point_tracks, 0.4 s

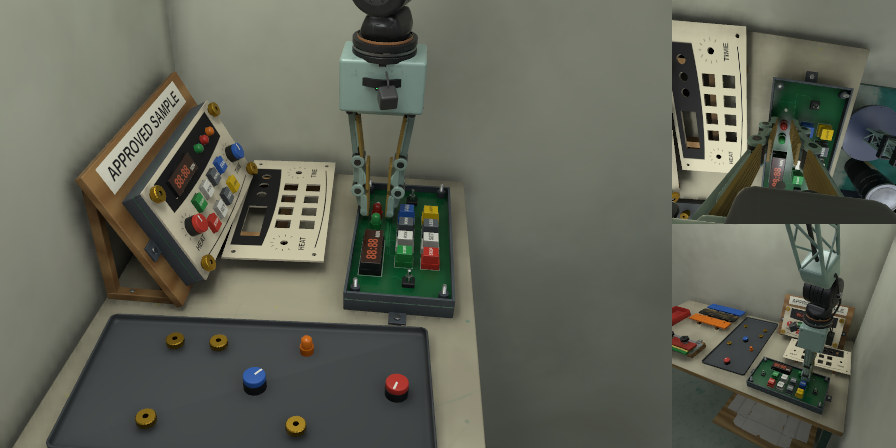R 66 -40 1050, 0 83 55, 99 7 -10, 26. Base. Camera 604, 0 -83 -56
0: (380.0, 128.9, 0.984)
1: (362.3, 196.8, 1.052)
2: (391.5, 198.7, 1.048)
base: (0.000, 0.000, 0.000)

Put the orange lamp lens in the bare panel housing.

0: (370.5, 123.7, 0.926)
1: (352.3, 195.9, 0.995)
2: (383.1, 198.0, 0.990)
